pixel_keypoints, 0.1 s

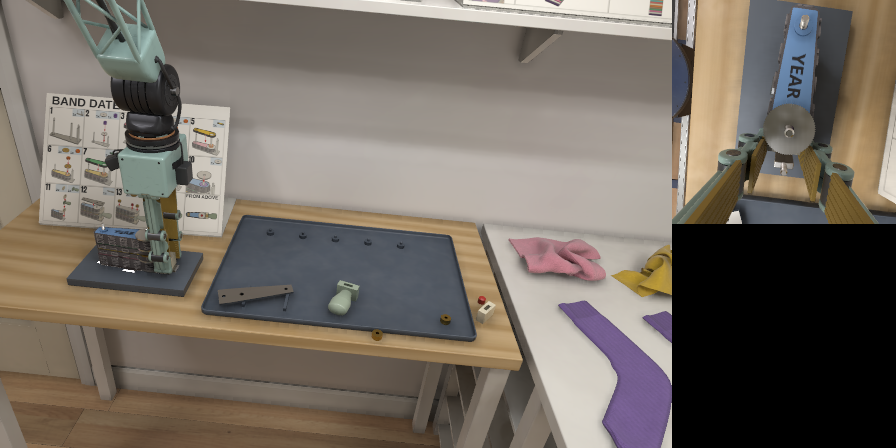R -341 61 996, -8 85 52, 7 -51 85, 41. Base. Camera 644, 8 -85 -52

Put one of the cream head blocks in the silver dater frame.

R325467501325561494338529507
